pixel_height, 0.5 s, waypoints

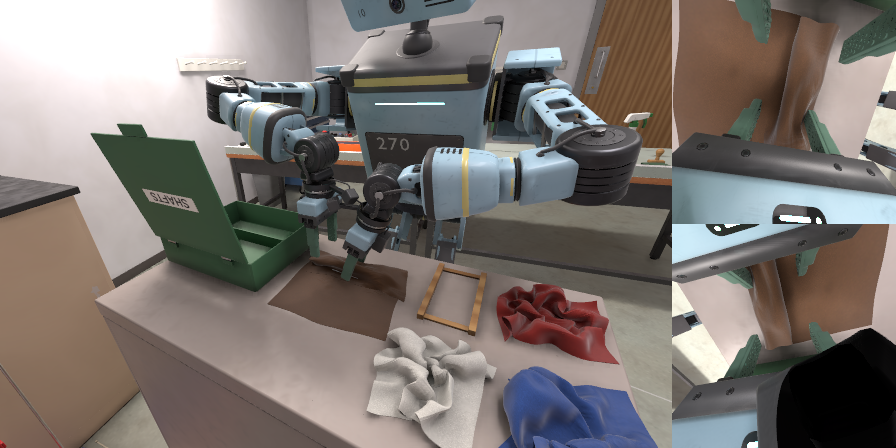R -45 347 613, 0 100 0, -48 0 -88, 68. L 21 385 573, -29 94 17, 49 0 87, 61. Base. Camera 420, -2 44 90, 100 5 0

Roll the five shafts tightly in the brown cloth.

R328241070493500503506 L356255058497499494509
